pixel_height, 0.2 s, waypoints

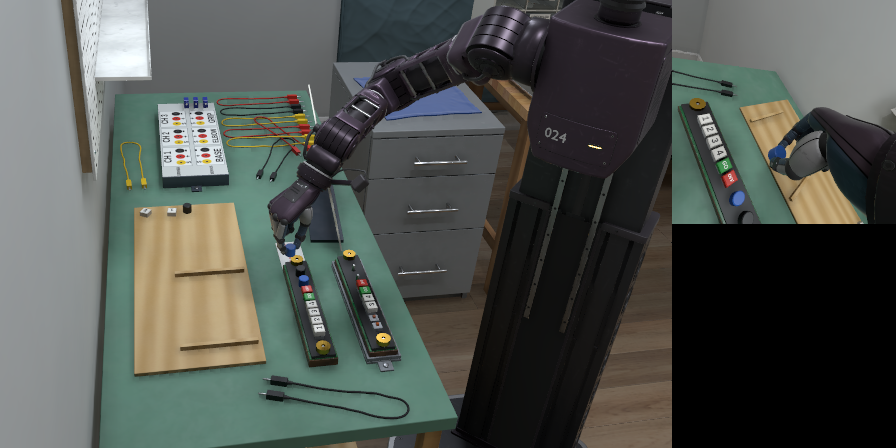R -24 757 1093, -1 100 -1, -76 -1 -65, 5, tips 13 27 104, 13 53 105, 5 37 54, -8 34 49, -18 34 44. Base. Camera 896, 4 54 84, 100 -7 0

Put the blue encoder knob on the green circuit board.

R321247120500521499495t502513496i502487495m500500500r500500500l500501500 B500500500
